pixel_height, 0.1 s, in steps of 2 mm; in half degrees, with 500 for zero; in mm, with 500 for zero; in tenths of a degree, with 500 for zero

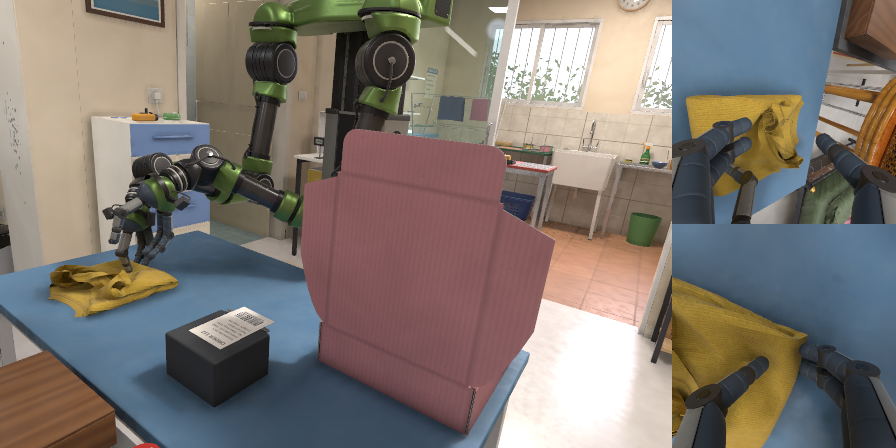R -453 417 962, -4 100 -6, 14 7 99, 32, tips 0 -25 145, 12 24 146, -12 24 147. L -396 321 844, -31 84 -44, -49 -53 -69, 69, tips 0 44 146, 12 -43 147, -12 -43 147. Base. Camera 1188, 2 28 96, 100 -8 0

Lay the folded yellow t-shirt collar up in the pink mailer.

R134264384501500500491t500505500i500495500m500495500 L133243434500500500501t500500500i500500500m500500500 B500500500
